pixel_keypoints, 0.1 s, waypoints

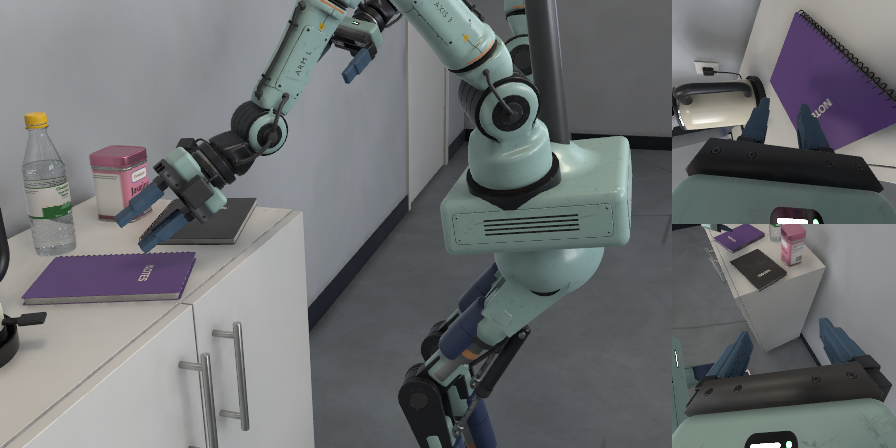R -15 -313 1650, -58 74 -33, -76 -35 55, 94. L -276 9 1134, -75 65 -13, 53 70 48, 40. Camera 446, -3 -94 -33

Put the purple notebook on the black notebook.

R525208500 L364445502312550502284505502
